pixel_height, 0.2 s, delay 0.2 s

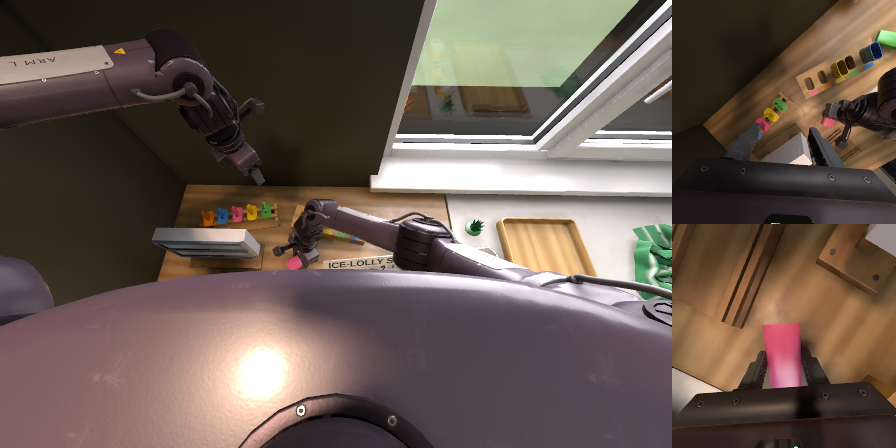R -124 831 226, -23 96 -16, -57 0 82, 46. L -216 507 370, 0 99 13, 70 9 -70, 68. Base. Head 0 66. Camera 849, 0 92 40, 100 0 0

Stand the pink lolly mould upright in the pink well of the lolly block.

R299259023500500500490 L248168344500500499500 B500500500
